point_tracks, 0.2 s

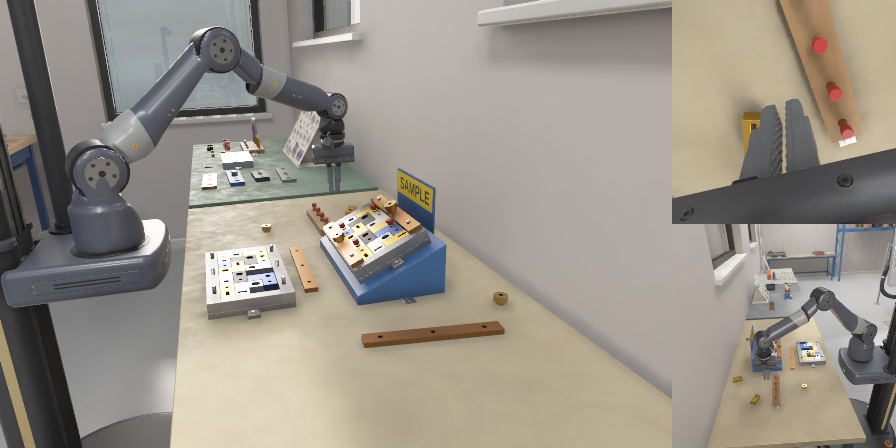R -5 -102 1403, 4 94 33, -99 9 -14, 7. Base. Camera 457, -3 -95 -32
0: (331.7, 143.9, 1.364)
1: (338.0, 186.2, 1.405)
2: (328.6, 186.9, 1.401)
base: (0.000, 0.000, 0.000)

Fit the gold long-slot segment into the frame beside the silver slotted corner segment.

0: (338.4, 137.7, 1.403)
1: (351.1, 178.6, 1.447)
2: (328.3, 180.2, 1.438)
